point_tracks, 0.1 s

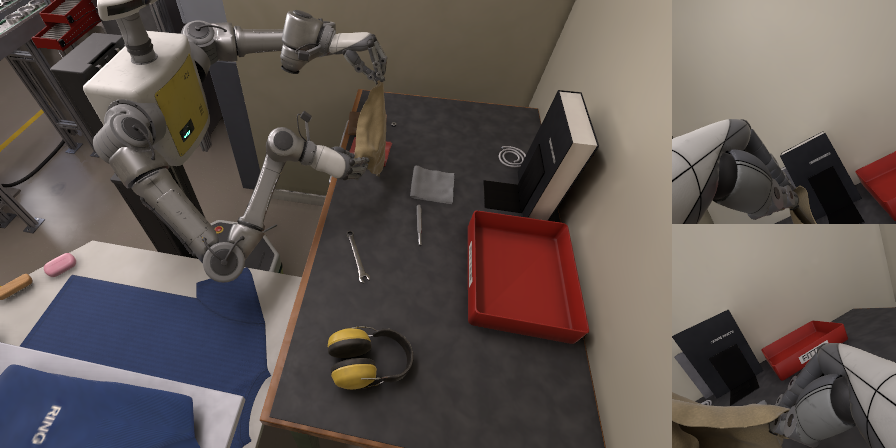R 76 -176 1078, 71 -10 70, 61 58 -54, 0, tips 17 44 135, 22 55 136, 7 52 136, -12 52 132. L 110 -378 999, 59 66 46, -79 33 52, 0, tips 18 -46 135, 18 -56 136, 6 -48 132, -11 -51 132. Base. Camera 1820, -1 -62 -78
0: (331.4, 159.3, 0.994)
1: (359.8, 158.3, 1.084)
2: (364.4, 161.8, 1.073)
3: (0.017, 0.044, 0.135)
4: (0.022, 0.055, 0.136)
5: (0.007, 0.052, 0.136)
6: (-0.012, 0.052, 0.132)
10: (351.3, 35.3, 0.943)
11: (374.4, 78.6, 1.004)
12: (380.9, 74.5, 0.994)
13: (0.018, -0.046, 0.135)
14: (0.018, -0.056, 0.136)
15: (0.006, -0.048, 0.132)
16: (-0.011, -0.051, 0.132)
base: (0.000, 0.000, 0.000)

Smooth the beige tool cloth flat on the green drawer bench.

0: (333.2, 157.9, 0.971)
1: (359.5, 159.0, 1.067)
2: (364.6, 162.3, 1.056)
3: (0.021, 0.073, 0.122)
4: (0.021, 0.037, 0.128)
5: (0.006, 0.043, 0.131)
10: (351.6, 36.4, 0.947)
11: (374.1, 79.8, 1.008)
12: (380.7, 75.8, 0.998)
13: (0.021, -0.074, 0.123)
14: (0.021, -0.038, 0.129)
15: (0.006, -0.046, 0.131)
16: (-0.011, -0.052, 0.132)
